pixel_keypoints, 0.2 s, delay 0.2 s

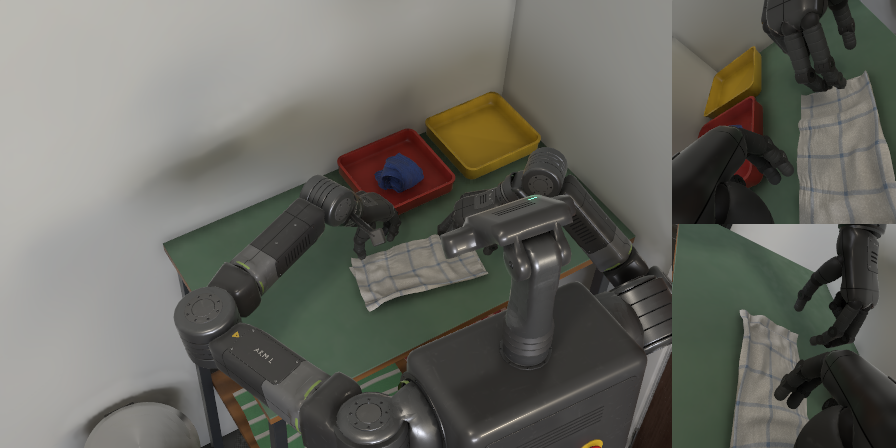R 244 43 1948, -2 64 77, -100 -8 5, 50, tips 15 14 124, 24 79 126, 6 79 125, -10 40 66, -21 39 59. L 71 35 1956, 1 63 77, -71 55 -44, 50, tips 15 -14 125, 24 -79 126, 7 -80 125, -10 -40 66, -21 -39 60. Base. Camera 1588, -1 -65 -76

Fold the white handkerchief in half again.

R636469498651531501609537495t500500500i501500499m500501500r500500500l500500500 L539453504523528506552506501t500500500i500500499m500500500r500500499l500500500 B500500500
